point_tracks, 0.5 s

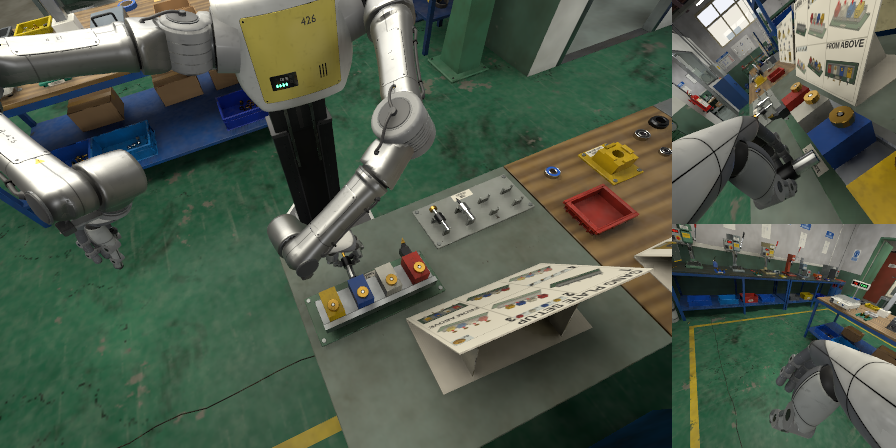R -458 70 661, -3 81 58, -88 -30 37, 33, tips 15 26 134, 26 75 135, 7 75 135, -11 43 71. L 28 101 898, 14 51 85, -92 38 -8, 20, tips 16 -33 134, 26 -68 135, 6 -69 135, -11 -46 60. Base. Camera 880, -9 -54 -84
0: (82.7, 208.1, 0.591)
1: (115.9, 262.4, 0.652)
2: (99.5, 253.6, 0.671)
3: (0.015, 0.026, 0.134)
4: (0.026, 0.075, 0.135)
5: (0.007, 0.075, 0.135)
6: (-0.011, 0.043, 0.071)
10: (339.5, 239.3, 0.797)
11: (338.6, 262.8, 0.897)
12: (351.9, 257.2, 0.900)
13: (0.016, -0.033, 0.134)
14: (0.026, -0.068, 0.135)
15: (0.006, -0.069, 0.135)
16: (-0.011, -0.046, 0.060)
base: (0.000, 0.000, 0.000)

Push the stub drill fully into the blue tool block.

0: (82.9, 208.0, 0.591)
1: (116.1, 262.4, 0.651)
2: (99.5, 253.5, 0.671)
3: (0.014, 0.026, 0.134)
5: (0.007, 0.075, 0.136)
10: (340.8, 240.5, 0.793)
11: (342.5, 263.6, 0.892)
12: (351.0, 259.9, 0.894)
13: (0.016, -0.060, 0.124)
14: (0.024, -0.054, 0.130)
15: (0.006, -0.057, 0.130)
16: (-0.011, -0.046, 0.061)
